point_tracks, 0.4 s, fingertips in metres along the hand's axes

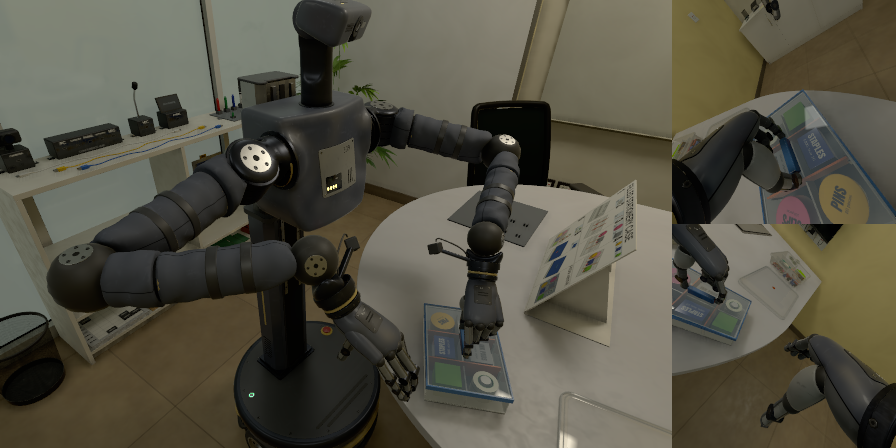R 64 237 633, -2 86 52, 90 24 -36, 96, tips 15 -12 123, 21 106 124, 4 106 125, -13 107 122, -28 104 102. L 276 249 822, -2 85 52, 17 -51 84, 41, tips 15 -8 125, 15 -81 125, 6 -45 62, -10 -43 56, -22 -42 51. Base. Camera 705, 2 -85 -52
0: (379.9, 313.4, 0.571)
1: (342.1, 354.1, 0.654)
2: (408.2, 380.3, 0.612)
3 thumb: (0.015, -0.012, 0.123)
4 index: (0.021, 0.106, 0.124)
5 middle: (0.004, 0.106, 0.125)
6 ring: (-0.013, 0.107, 0.122)
7 little: (-0.028, 0.104, 0.102)
10: (476.2, 297.0, 0.760)
11: (462.6, 328.7, 0.848)
12: (465.7, 350.4, 0.797)
13 thumb: (0.015, -0.008, 0.125)
14 index: (0.015, -0.081, 0.125)
15 middle: (0.006, -0.045, 0.062)
16 ring: (-0.010, -0.043, 0.056)
17 little: (-0.022, -0.042, 0.051)
base: (0.000, 0.000, 0.000)

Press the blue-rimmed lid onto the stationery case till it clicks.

0: (379.9, 313.4, 0.571)
1: (342.1, 354.1, 0.654)
2: (408.2, 380.3, 0.613)
10: (480.6, 274.7, 0.739)
11: (465.7, 306.3, 0.836)
12: (470.2, 334.1, 0.768)
13 thumb: (0.015, 0.004, 0.125)
14 index: (0.015, -0.097, 0.125)
15 middle: (0.006, -0.044, 0.070)
16 ring: (-0.009, -0.040, 0.061)
17 little: (-0.021, -0.040, 0.057)
base: (0.000, 0.000, -0.001)
